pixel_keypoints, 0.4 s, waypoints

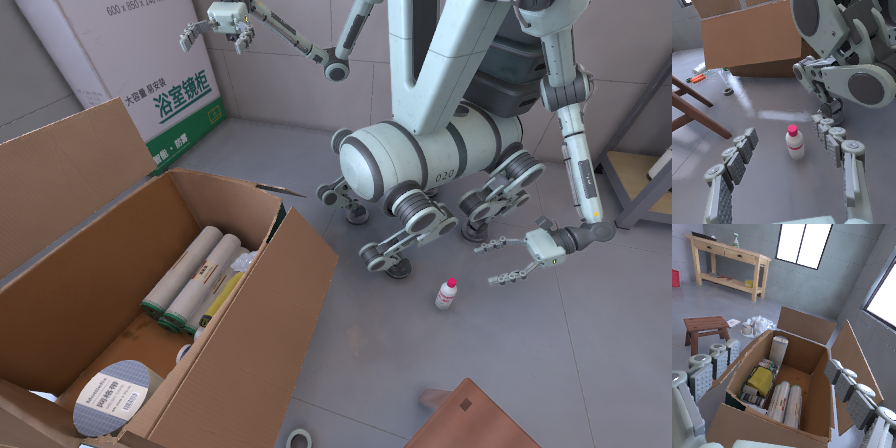R -279 -393 669, -12 85 -51, -99 -9 9, 116. L 391 107 773, -88 37 31, -6 -73 68, 80. Camera 848, -2 -70 -72

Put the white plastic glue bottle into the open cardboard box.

R391197500 L689550579637553575651598580
